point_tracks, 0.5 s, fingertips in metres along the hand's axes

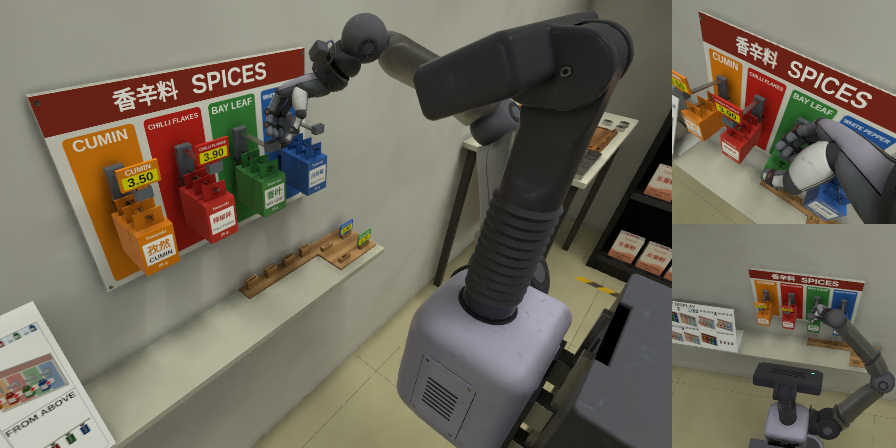R -95 -155 671, -33 93 17, -75 -37 55, 28, tips 13 19 105, 18 59 105, 4 59 105, -10 60 102. Base. Camera 1522, 4 -81 -58
0: (301.6, 62.1, 0.650)
1: (289.0, 135.8, 0.658)
2: (270.3, 129.0, 0.684)
3 thumb: (0.013, 0.019, 0.105)
4 index: (0.018, 0.059, 0.105)
5 middle: (0.004, 0.059, 0.105)
6 ring: (-0.010, 0.060, 0.102)
base: (0.000, 0.000, 0.000)

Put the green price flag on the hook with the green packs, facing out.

0: (362.5, 94.8, 0.747)
1: (350.7, 158.8, 0.756)
2: (332.4, 151.9, 0.782)
3 thumb: (0.012, 0.019, 0.104)
5 middle: (0.004, 0.060, 0.105)
6 ring: (-0.010, 0.061, 0.102)
